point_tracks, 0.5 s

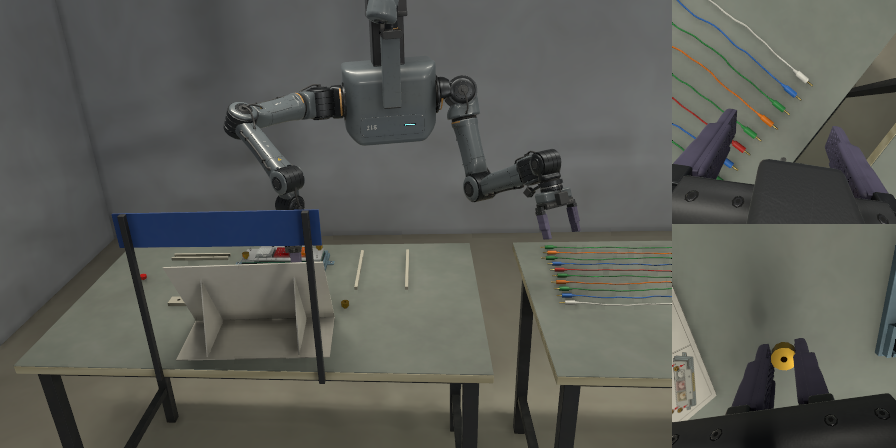R -121 133 1848, 8 91 41, 1 -41 91, 23. L 662 22 1740, 22 97 1, -93 21 -31, 94. Base. Camera 958, -7 -91 -40
0: (292.1, 230.8, 1.799)
1: (295.6, 268.9, 1.828)
2: (296.6, 262.3, 1.867)
10: (551.3, 190.6, 1.739)
11: (544.5, 234.7, 1.722)
12: (575.8, 226.2, 1.758)
base: (0.000, 0.000, 0.000)

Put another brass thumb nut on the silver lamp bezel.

0: (297.8, 223.8, 1.842)
1: (305.1, 259.6, 1.879)
2: (298.0, 256.5, 1.903)
10: (551.3, 190.5, 1.739)
11: (544.5, 234.6, 1.722)
12: (575.9, 226.2, 1.758)
